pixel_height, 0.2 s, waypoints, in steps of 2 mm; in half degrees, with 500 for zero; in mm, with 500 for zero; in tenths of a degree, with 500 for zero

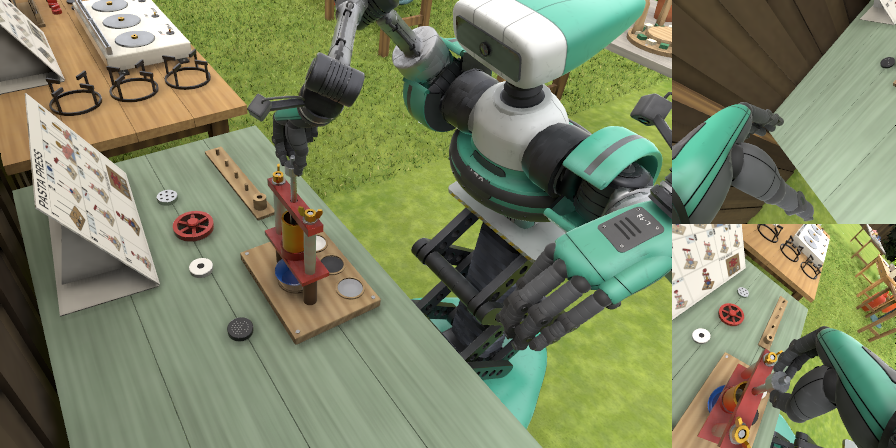R -58 516 726, -1 100 0, -49 0 87, 19, tips 14 29 124, 23 63 125, 5 63 124, -10 42 56, -22 41 51. L 239 407 334, 0 100 0, 97 0 23, 96, tips 15 12 123, 21 -106 124, 4 -106 125, -13 -107 122, -28 -104 102. Base. Camera 1592, 2 67 74, 100 -3 0

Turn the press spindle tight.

R292162538501506500485t505533486i498484494m500486494r500499500l500500500 L560307593 B500500500
